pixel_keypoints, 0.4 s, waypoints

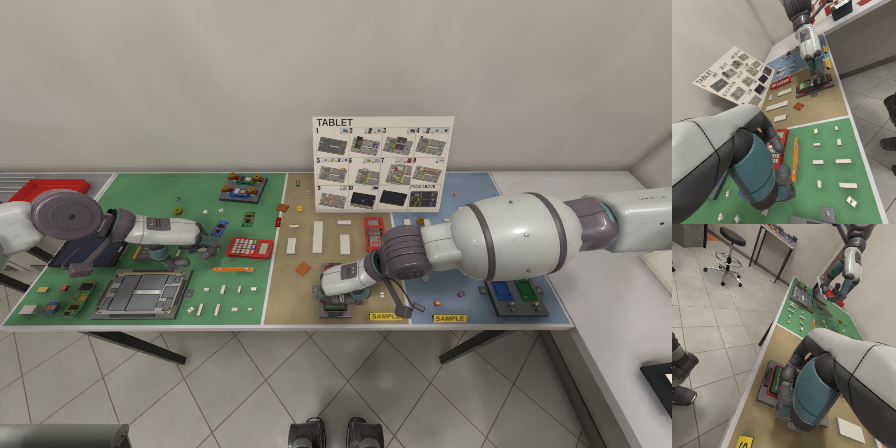R 13 194 641, 0 60 80, -99 -9 7, 1, tips 24 41 133, 28 70 135, 9 55 82. L -343 90 625, 0 60 80, -90 36 -27, 12, tips 24 -35 133, 26 -81 135, 9 -54 92. Base. Head 0 53. Camera 666, 0 -60 -80

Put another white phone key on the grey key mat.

R504585517506615515501613514t501503498i501496498m500500501 L337511500353557499370548502t500500500i499500500m500500500 B500500500
